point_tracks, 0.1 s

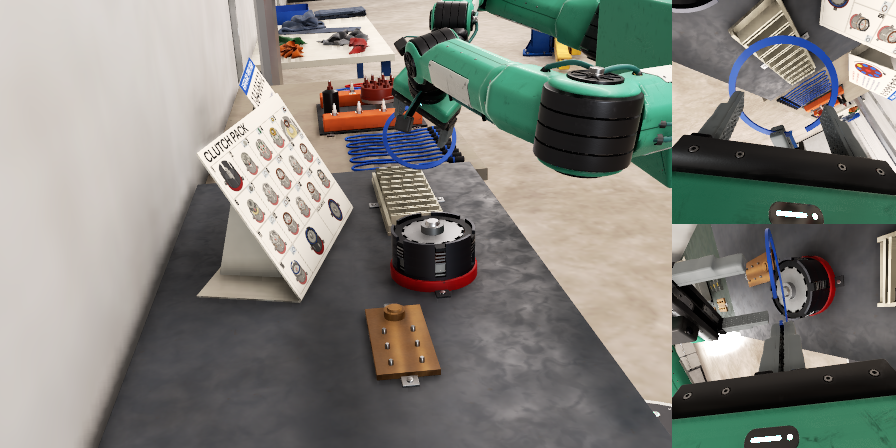R 191 -213 1331, -17 91 -37, 2 38 92, 2. L 152 -176 1272, 1 37 93, -77 -59 25, 85. Camera 1450, -7 -92 -39
0: (445.1, 56.0, 1.375)
1: (438.3, 105.7, 1.320)
2: (436.9, 112.1, 1.341)
10: (427.4, 87.2, 1.161)
11: (397.0, 108.0, 1.286)
12: (444.2, 140.7, 1.259)

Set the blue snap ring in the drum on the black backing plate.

0: (445.2, 55.9, 1.375)
1: (438.2, 105.9, 1.321)
2: (437.0, 111.6, 1.340)
10: (426.8, 89.8, 1.168)
11: (396.7, 110.5, 1.293)
12: (443.7, 143.0, 1.266)
